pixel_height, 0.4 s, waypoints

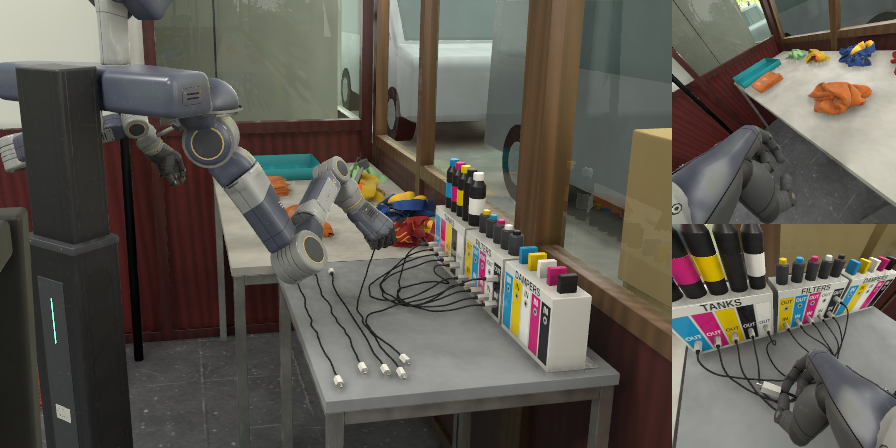R 109 587 1853, 8 86 50, 84 21 -49, 0, tips 17 38 106, 19 52 107, 7 45 63, -10 43 56, -22 42 51. L -438 498 2118, 26 97 -4, -16 0 -99, 7, tips 18 -31 106, 18 -63 108, 7 -44 74, -10 -40 66, -21 -40 59. Base. Camera 692, 0 28 96, 100 0 0

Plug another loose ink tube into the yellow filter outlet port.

R414247112512560517500t503514492i503487492m500500499r500500500l500500499 L178185195500499500501t500501500i500500501m500500499r500500500l500500500 B500500500
